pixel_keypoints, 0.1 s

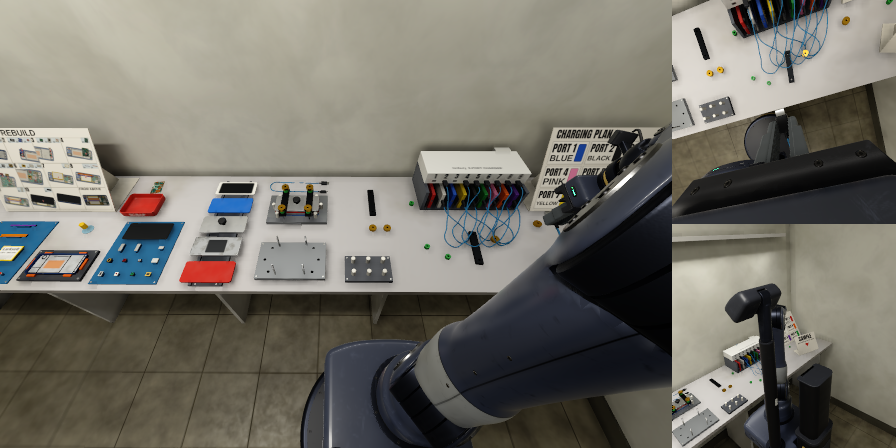R 435 -11 510, 1 39 92, 100 0 -1, 15. Base. Head 0 52. Camera 1541, 0 -61 -79

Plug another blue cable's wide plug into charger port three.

R744448633692490605701490605 E499499
